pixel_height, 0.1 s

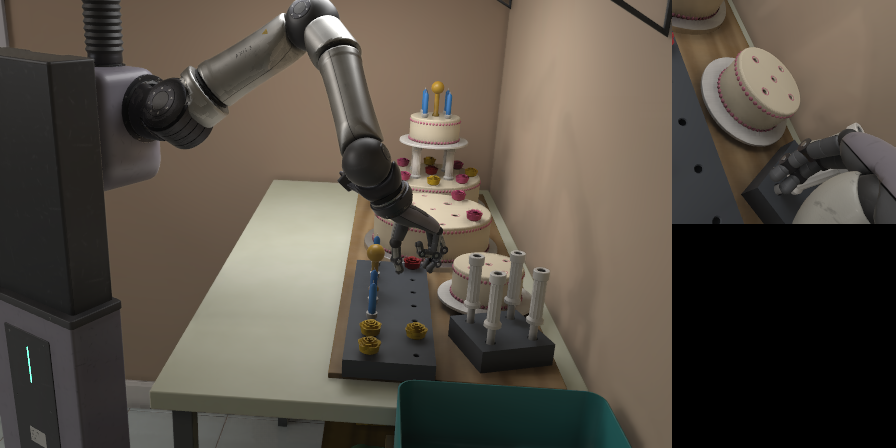R 138 414 1018, -1 100 1, 94 0 34, 36, tips 13 15 104, 20 64 105, 6 64 105, -9 34 56. Base. Camera 547, 1 32 95, 100 -3 0

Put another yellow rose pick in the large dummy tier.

R417292109499512500501t500501500i500500500m500500500r500500500 B500500500
